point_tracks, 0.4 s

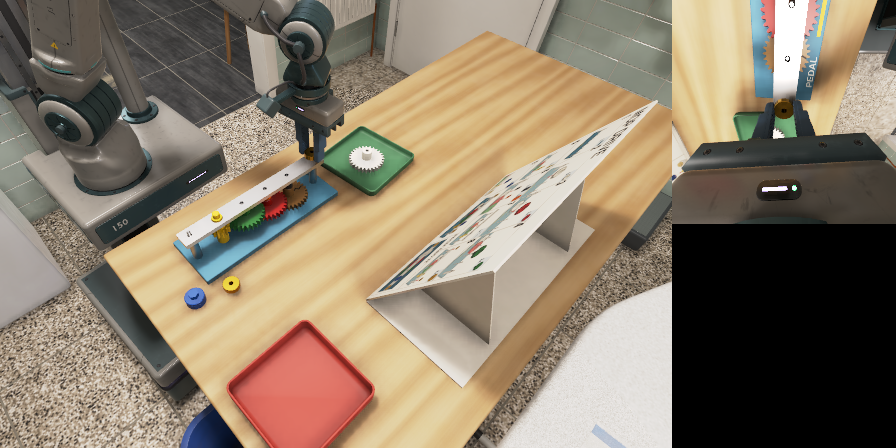R -45 -136 779, -1 62 78, -80 -48 37, 25. Base. Camera 617, 1 -63 -78
0: (308.3, 93.7, 0.685)
1: (320.2, 154.6, 0.771)
2: (301.3, 144.4, 0.788)
base: (0.000, 0.000, 0.000)

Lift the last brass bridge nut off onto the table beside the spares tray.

0: (308.0, 89.3, 0.681)
1: (315.8, 145.2, 0.776)
2: (305.4, 147.5, 0.772)
